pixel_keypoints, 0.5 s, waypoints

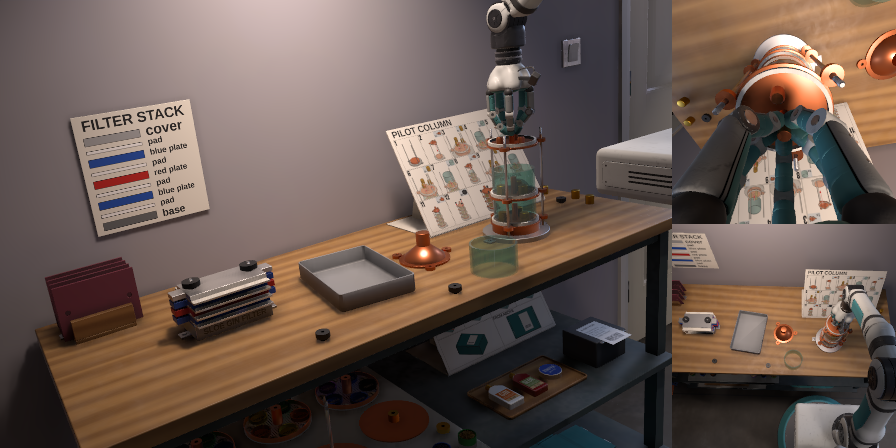R 413 -224 1493, 12 95 28, -80 -7 59, 7, tips 0 -11 146, 11 -3 147, 7 9 146, -7 9 146, -11 -3 147. Base. Camera 515, -12 -95 -28

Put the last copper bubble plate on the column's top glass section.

R672314510685390506665391514t501526481i462511465m477469466r522470466l537512465 B500500500
